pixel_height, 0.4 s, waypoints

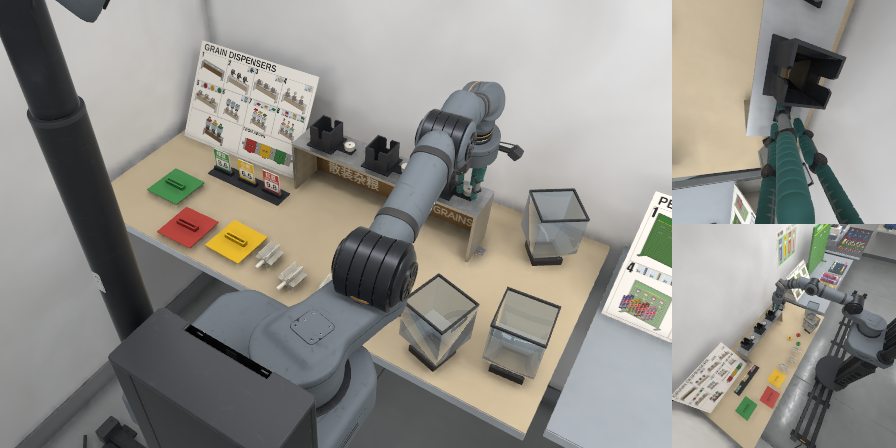R 315 975 1143, 9 97 23, -41 -17 89, 28. Base. Camera 1164, 0 69 72, 100 1 0

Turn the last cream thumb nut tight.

R468187189504546511498 B500500500
